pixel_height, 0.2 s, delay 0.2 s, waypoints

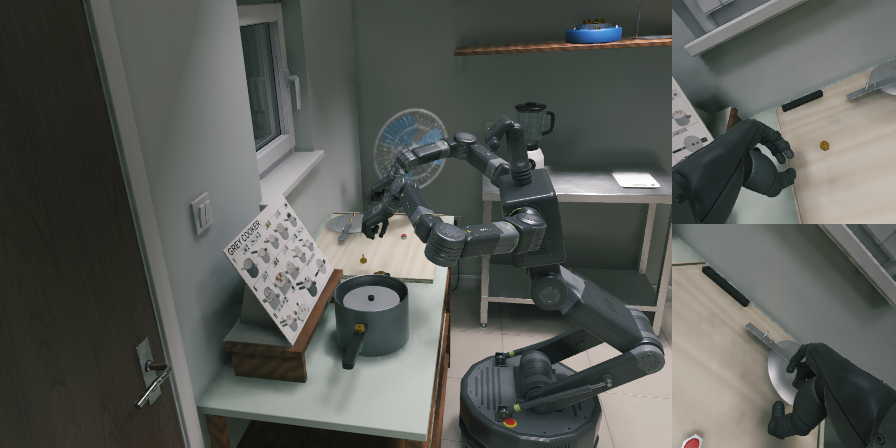R 126 784 2068, -4 100 1, -99 -4 16, 28, tips 16 16 108, 17 76 107, 7 44 74, -10 40 66, -21 39 60. L 85 750 1709, 4 97 25, 99 -1 -13, 12, tips 15 -32 124, 24 -59 125, 7 -59 125, -10 -40 66, -21 -39 59. Base. Camera 911, -3 38 92, 100 7 0

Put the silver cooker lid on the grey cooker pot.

R351223060501502503497t500503498i500499500m499500500r499500501l500500500 L358230125528506497490t500493499i499505499m500505499r500500499l500500500 B500500500
